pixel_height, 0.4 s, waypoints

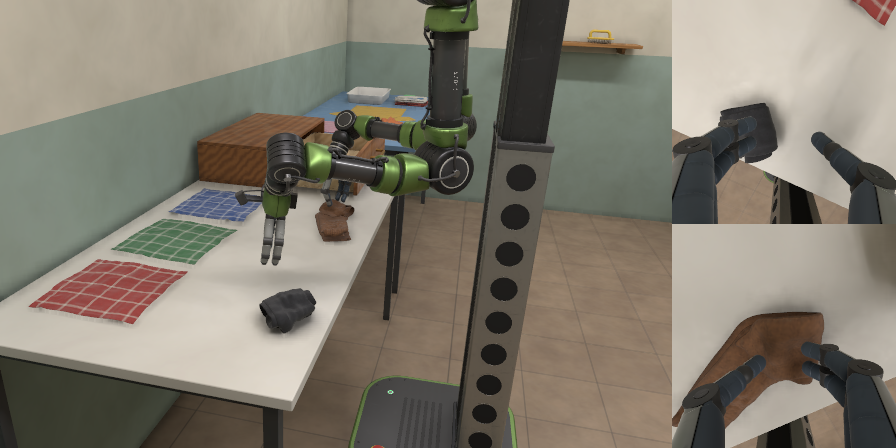R 15 590 1696, 3 100 3, 60 -4 80, 38, tips 0 -29 146, 12 27 146, -12 27 146. L -128 505 1108, -14 99 -2, -15 0 99, 59, tips 0 39 146, 12 -38 147, -12 -38 146. Base. Camera 642, 1 37 93, 100 -3 0

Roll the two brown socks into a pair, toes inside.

R334206027501500499501t500500500i500500500m500501500 L268249137500500500501t500500500i500500500m500500500 B500500500
